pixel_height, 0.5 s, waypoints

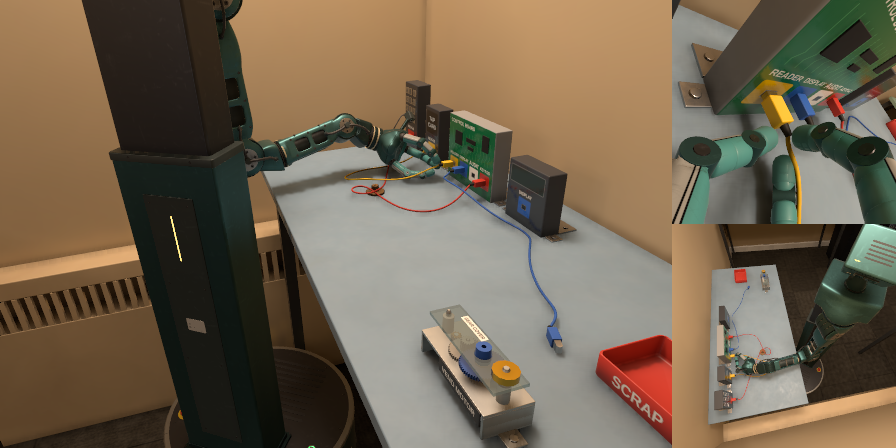R 213 421 1150, 79 30 -53, -47 -26 -84, 15, tips 0 -14 153, 14 8 153, -15 8 152. Base. Camera 461, -3 44 90, 100 6 0

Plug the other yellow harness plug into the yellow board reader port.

R431164040500500500485t500512500i491495500m508495500 B500500500
